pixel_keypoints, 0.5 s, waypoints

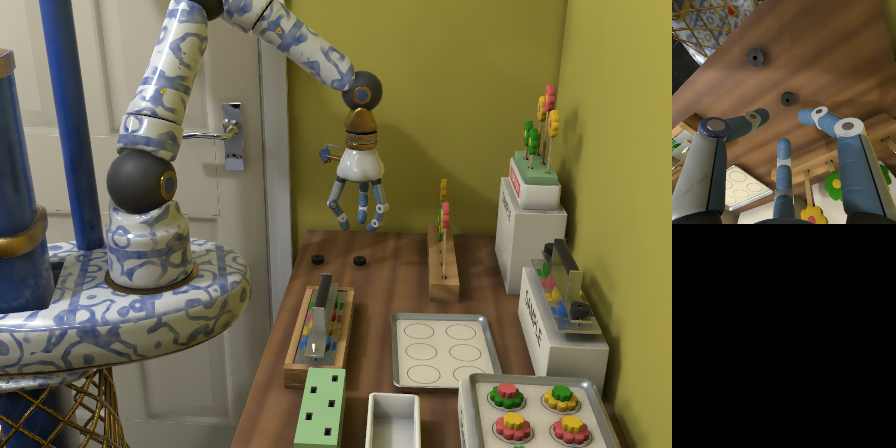R 46 -5 1379, -1 93 37, 95 -11 30, 39, tips 0 -28 147, 24 13 147, -24 14 147. Base. Camera 608, 0 -93 -38

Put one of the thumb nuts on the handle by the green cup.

R524464525509551525537545526i500500500m500500500 B500500500
